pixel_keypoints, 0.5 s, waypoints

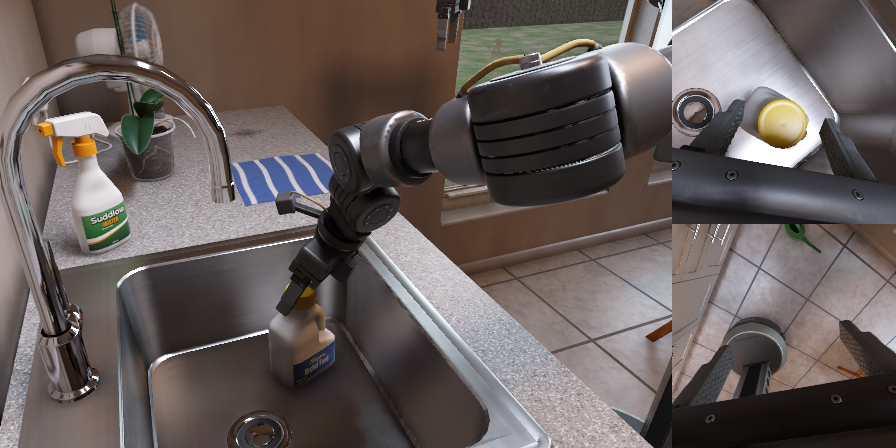R 282 -463 1321, -1 88 47, 40 -43 81, 110. L -53 101 791, -43 66 61, 47 -41 78, 80. Camera 1357, 0 -88 -47

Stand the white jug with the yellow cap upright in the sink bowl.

R614152500 L517442433502502458456563421
